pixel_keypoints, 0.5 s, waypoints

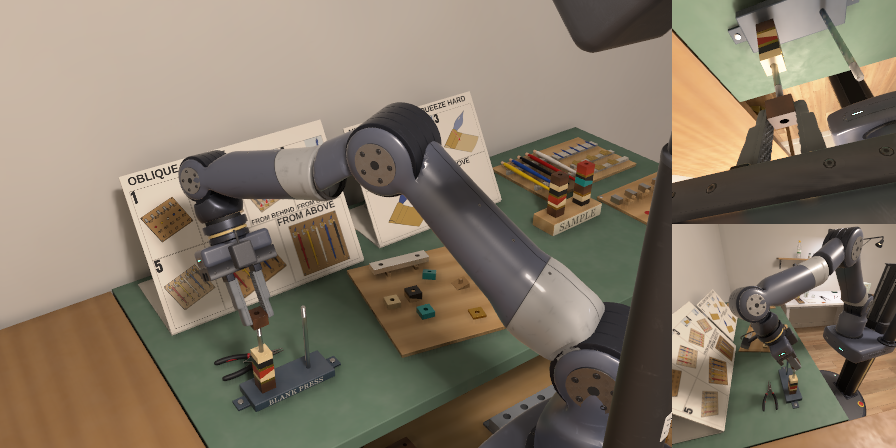R -122 138 1147, 32 94 6, 85 -32 43, 25. Base. Camera 876, -4 -85 -52

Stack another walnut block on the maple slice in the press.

R396546514416658518428651509 B500500500
